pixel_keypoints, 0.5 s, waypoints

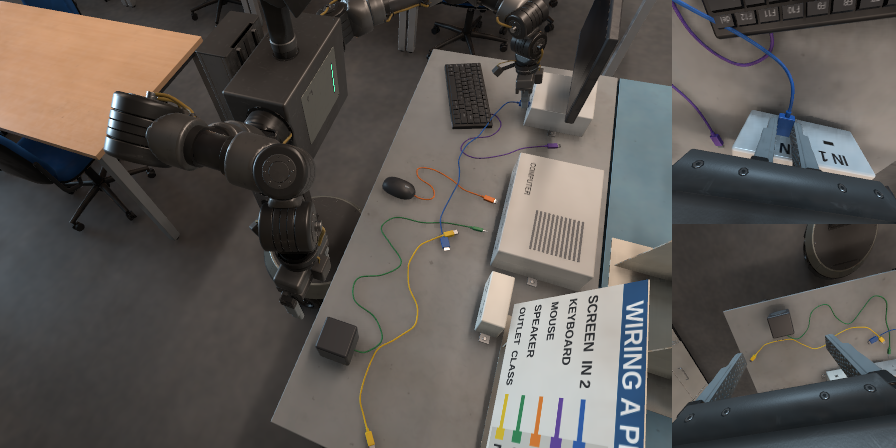R -47 112 752, 10 52 85, 37 -81 45, 110. L 617 -400 1314, 31 58 75, 37 -80 46, 20. Base. Camera 1868, -10 -52 -85

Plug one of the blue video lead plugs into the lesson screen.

R465544500461635500488544500 L688268501687313497686319504 B500500500
